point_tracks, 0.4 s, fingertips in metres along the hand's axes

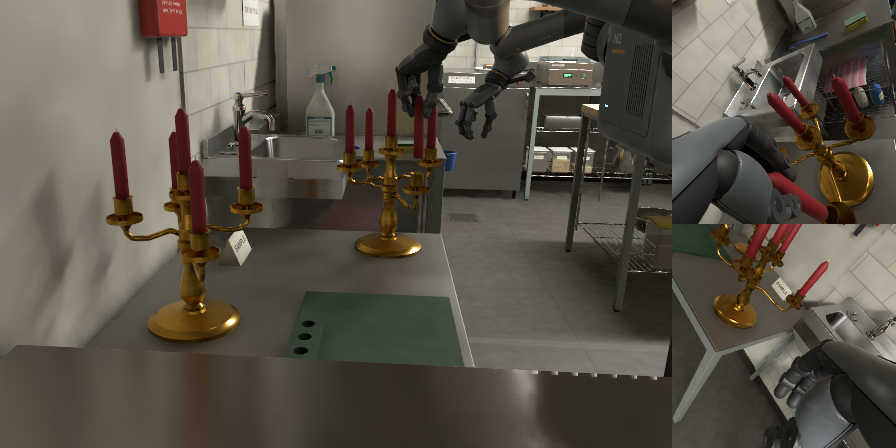R 380 -245 1660, 0 95 31, -94 10 -33, 29, tips 17 24 123, 26 70 124, 6 70 124, -13 40 67. L 168 -228 1221, 0 95 30, 58 25 -77, 12, tips 17 -32 123, 25 -60 125, 6 -60 125, -14 -43 57. Base. Camera 1280, 1 -95 -30
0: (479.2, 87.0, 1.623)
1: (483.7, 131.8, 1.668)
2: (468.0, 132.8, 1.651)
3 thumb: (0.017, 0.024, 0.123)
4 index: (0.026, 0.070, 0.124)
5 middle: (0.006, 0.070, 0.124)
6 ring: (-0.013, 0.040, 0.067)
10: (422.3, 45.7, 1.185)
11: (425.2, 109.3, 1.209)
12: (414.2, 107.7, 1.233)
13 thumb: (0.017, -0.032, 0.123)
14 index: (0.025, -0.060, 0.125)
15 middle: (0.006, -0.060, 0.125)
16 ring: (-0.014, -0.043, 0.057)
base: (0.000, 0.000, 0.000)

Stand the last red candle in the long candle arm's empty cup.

0: (479.2, 87.0, 1.623)
1: (483.7, 131.8, 1.668)
2: (467.9, 132.8, 1.651)
4 index: (0.025, 0.069, 0.124)
5 middle: (0.006, 0.069, 0.124)
10: (422.9, 55.4, 1.185)
11: (423.0, 118.3, 1.218)
12: (416.1, 116.9, 1.233)
13 thumb: (0.018, -0.045, 0.119)
14 index: (0.024, -0.052, 0.122)
15 middle: (0.006, -0.052, 0.121)
16 ring: (-0.013, -0.043, 0.056)
